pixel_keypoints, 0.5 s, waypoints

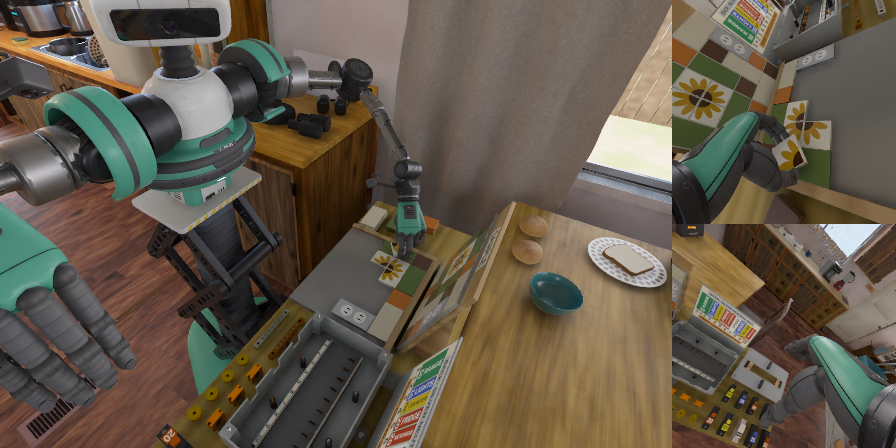R -223 89 295, -2 76 65, 85 36 -39, 96, tips 15 -12 123, 21 106 124, 4 106 125, -13 107 122, -28 104 102. L 187 66 998, -1 75 66, -5 -66 75, 47, tips 15 -16 124, 23 -77 125, 6 -78 125, -10 -41 57, -22 -42 51. Base. Camera 1556, 2 -75 -66

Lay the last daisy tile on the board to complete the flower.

R152496499 L533507453533546450525564464t501487498i500507499m499507498r499499499l500500500 B500500500
